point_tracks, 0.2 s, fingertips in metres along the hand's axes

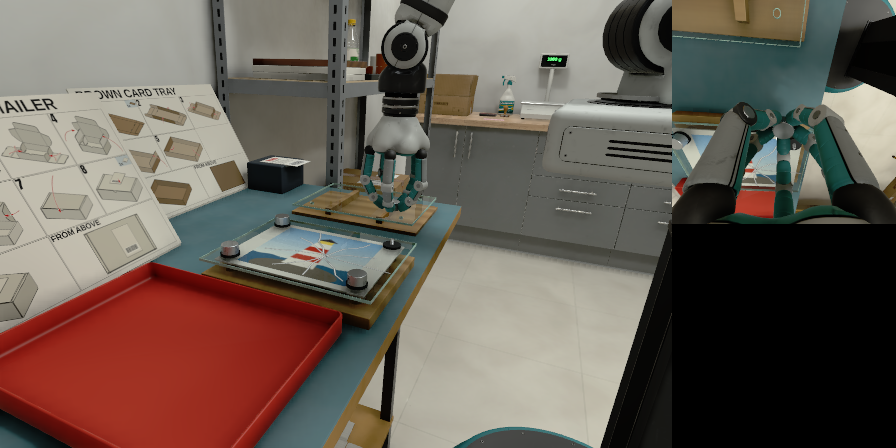R 101 -40 753, -2 94 34, 26 33 -91, 21, tips 0 -19 145, 17 -5 145, 10 14 146, -11 15 146, -18 -7 145. Base. Camera 315, 3 -94 -34
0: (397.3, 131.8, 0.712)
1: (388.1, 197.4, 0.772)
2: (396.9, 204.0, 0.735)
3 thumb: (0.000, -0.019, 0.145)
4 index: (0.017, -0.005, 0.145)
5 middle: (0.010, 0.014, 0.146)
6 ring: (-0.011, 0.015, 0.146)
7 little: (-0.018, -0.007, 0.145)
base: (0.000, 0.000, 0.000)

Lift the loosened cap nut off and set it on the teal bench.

0: (396.7, 137.3, 0.733)
1: (392.4, 201.9, 0.786)
2: (391.4, 206.0, 0.762)
3 thumb: (0.000, -0.014, 0.142)
4 index: (0.007, -0.002, 0.140)
5 middle: (0.003, 0.006, 0.140)
6 ring: (-0.005, 0.006, 0.140)
7 little: (-0.008, -0.002, 0.140)
